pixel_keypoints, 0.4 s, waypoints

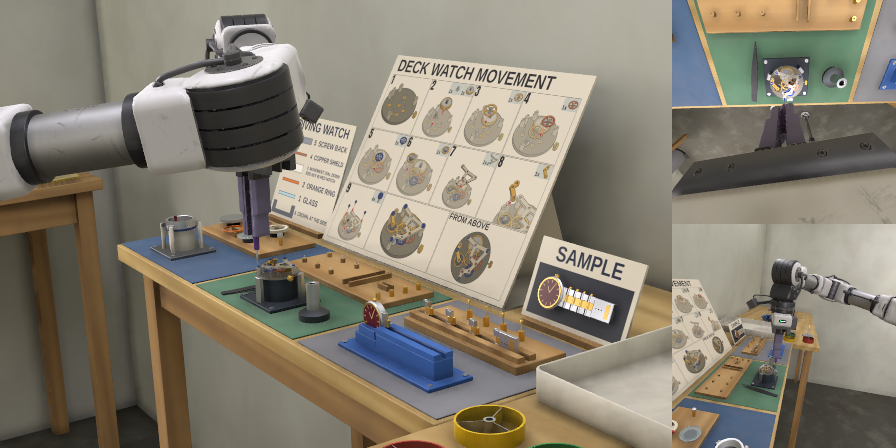R -98 2 1381, 4 97 25, 68 15 -72, 8. Base. Camera 1281, -5 -97 -25

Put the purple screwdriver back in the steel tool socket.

R421352492423495491432499493 B500500500
